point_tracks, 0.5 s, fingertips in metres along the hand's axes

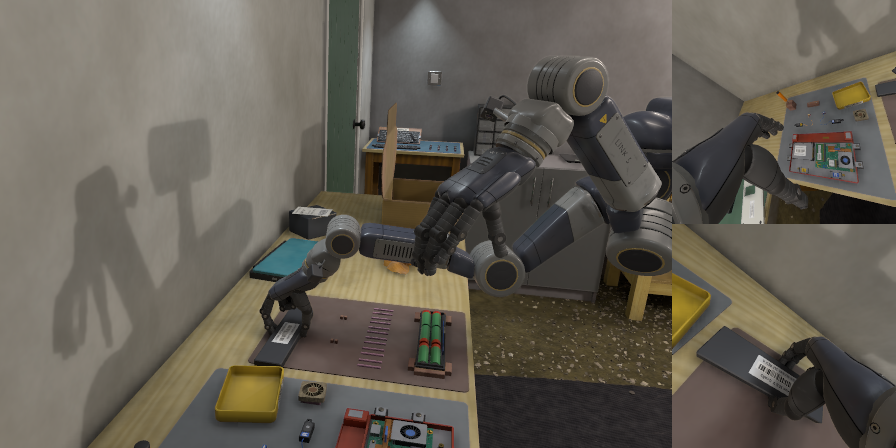R -99 216 1103, 0 95 31, -97 -7 24, 49, tips 15 15 124, 24 79 125, 7 79 125, -9 40 59, -21 40 53. L 158 38 673, -2 95 31, 94 -9 33, 96, tips 15 12 123, 21 -106 124, 4 -106 125, -13 -107 122, -28 -104 102. Base. Camera 572, 2 -95 -32
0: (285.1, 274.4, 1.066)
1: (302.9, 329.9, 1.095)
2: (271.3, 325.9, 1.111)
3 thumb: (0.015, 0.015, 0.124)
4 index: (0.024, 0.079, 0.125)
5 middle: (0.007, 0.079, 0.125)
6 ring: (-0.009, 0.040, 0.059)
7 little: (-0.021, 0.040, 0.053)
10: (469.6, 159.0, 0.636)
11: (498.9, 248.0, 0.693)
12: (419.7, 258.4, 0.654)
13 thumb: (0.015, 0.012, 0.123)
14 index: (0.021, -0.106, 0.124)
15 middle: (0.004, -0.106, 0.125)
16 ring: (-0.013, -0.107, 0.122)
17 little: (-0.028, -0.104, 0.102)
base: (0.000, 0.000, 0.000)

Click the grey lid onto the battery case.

0: (314.1, 256.0, 1.049)
1: (327.8, 312.4, 1.080)
2: (302.1, 309.5, 1.093)
3 thumb: (0.017, 0.039, 0.120)
4 index: (0.023, 0.066, 0.124)
5 middle: (0.006, 0.068, 0.123)
6 ring: (-0.010, 0.041, 0.056)
7 little: (-0.021, 0.040, 0.052)
10: (469.9, 158.9, 0.636)
11: (499.0, 247.9, 0.693)
12: (419.8, 258.2, 0.654)
